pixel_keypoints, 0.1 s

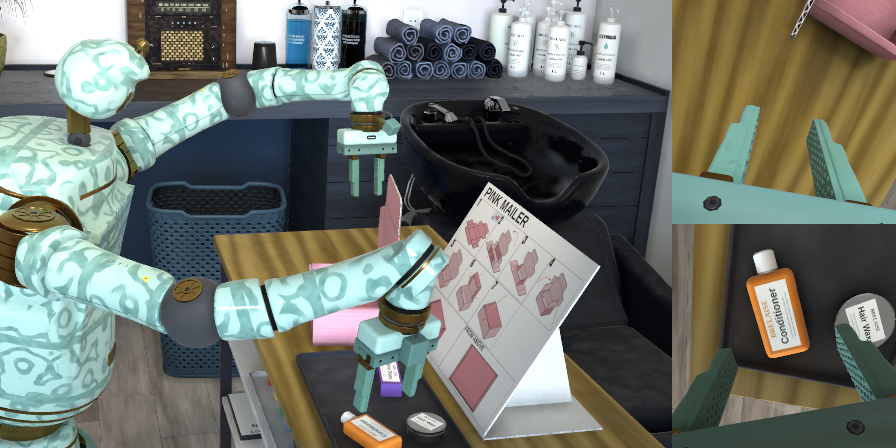R 69 236 1356, -16 88 44, 80 -15 58, 76. L 61 -69 1945, 0 98 20, -94 6 -32, 38. Base. Camera 741, 4 -95 -32

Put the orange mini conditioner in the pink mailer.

R564643501522765500574738501 L530358500 B500500500
